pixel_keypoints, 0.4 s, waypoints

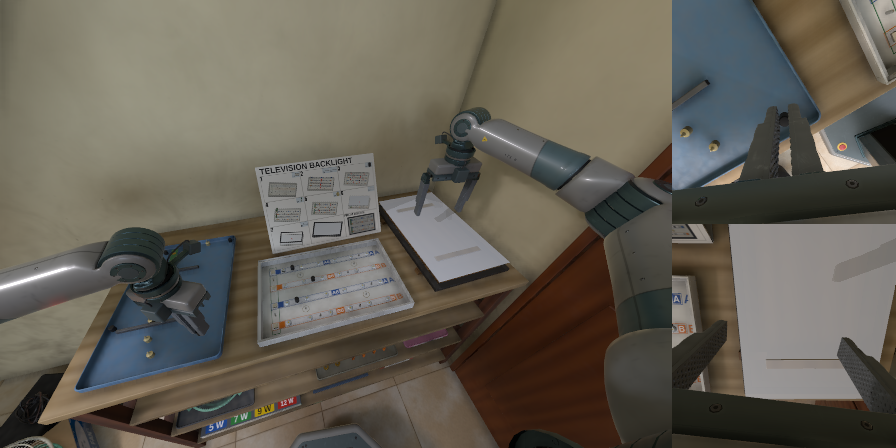R 328 -47 717, 0 75 66, 99 -9 10, 128. L -324 245 529, 0 75 66, 98 12 -13, 11. Base. Camera 610, 0 -75 -66

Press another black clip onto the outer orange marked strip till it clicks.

R613426501579479501622474501 L420590561435634548430627557 B500500500
